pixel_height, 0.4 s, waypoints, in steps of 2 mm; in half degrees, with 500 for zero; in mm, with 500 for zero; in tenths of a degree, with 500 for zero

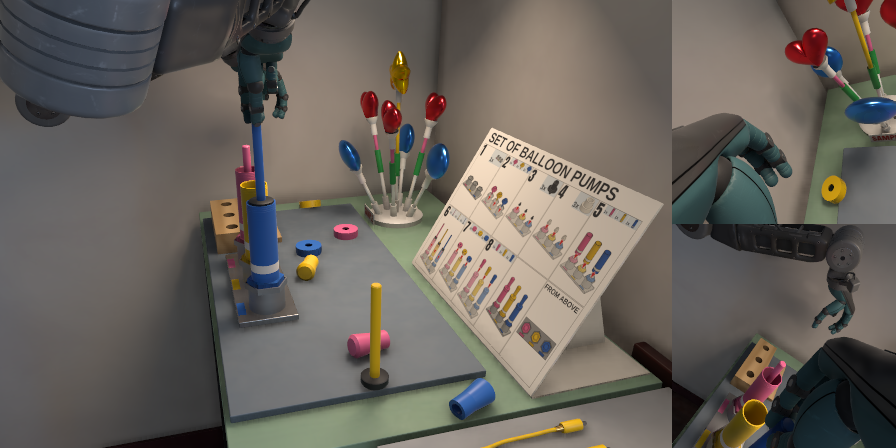R -121 181 852, -3 100 2, -25 -3 97, 4, tips 15 35 124, 24 53 126, 6 56 125, -10 43 56. L -153 270 1269, 0 100 -1, -63 -1 -78, 56, tips 15 -11 125, 23 -82 126, 6 -83 125, -10 -40 66. Base. Camera 1285, 0 38 92, 100 1 0

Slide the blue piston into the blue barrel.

R255124544500500500496t501513496i498493498m499493496 L266114507500500500501t500500500i500500500m500500500r500500500 B500500500
